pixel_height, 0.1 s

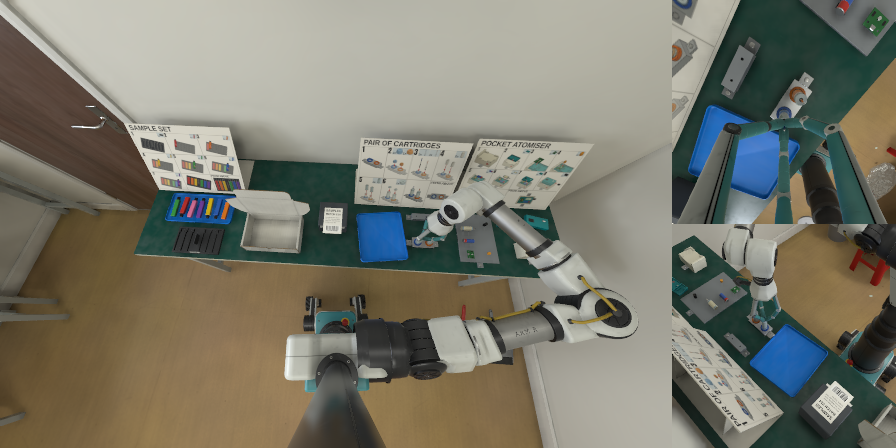R 345 859 273, 0 100 0, 0 0 -100, 0, tips 0 -5 200, 5 3 201, -6 3 201. Base. Camera 940, -1 93 36, 100 1 0

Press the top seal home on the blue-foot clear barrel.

R422237077t500503498i495497497m506497497 B500500500
